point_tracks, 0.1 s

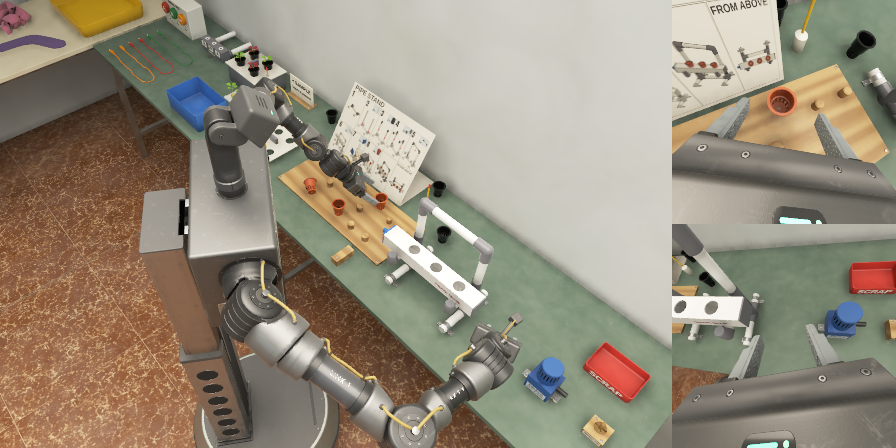R 427 289 1430, 39 0 92, 84 41 -36, 60. L 131 -116 1986, 68 43 59, 8 76 -65, 91. Base. Camera 2294, 0 -65 -76
0: (493.4, 343.5, 1.320)
1: (485.1, 327.1, 1.445)
2: (514.1, 341.9, 1.416)
10: (349.3, 174.8, 1.915)
11: (373.5, 202.1, 1.950)
12: (369.6, 179.8, 2.022)
base: (0.000, 0.000, 0.000)

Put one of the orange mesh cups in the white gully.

0: (493.5, 343.6, 1.320)
1: (485.1, 327.1, 1.444)
2: (514.2, 342.0, 1.416)
10: (349.9, 175.7, 1.918)
11: (374.1, 202.9, 1.953)
12: (370.0, 180.6, 2.026)
